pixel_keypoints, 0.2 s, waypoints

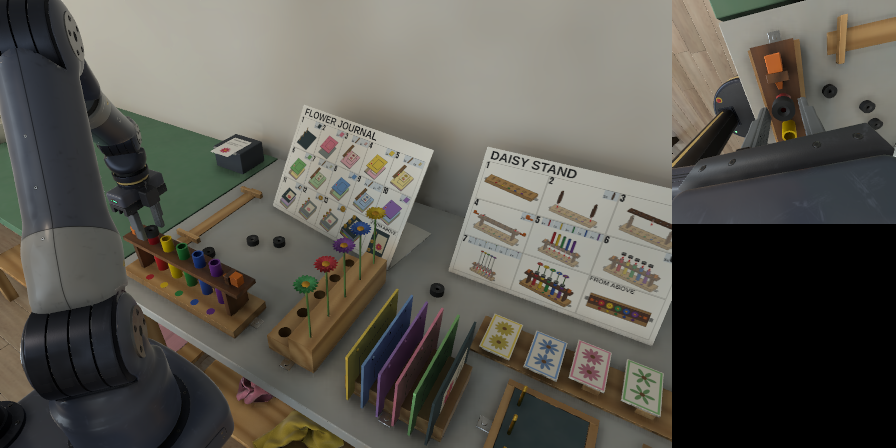R -415 9 983, 2 80 60, 46 -54 70, 42. Base. Camera 727, -2 -80 -60

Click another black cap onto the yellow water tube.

R300424486305506487327483487
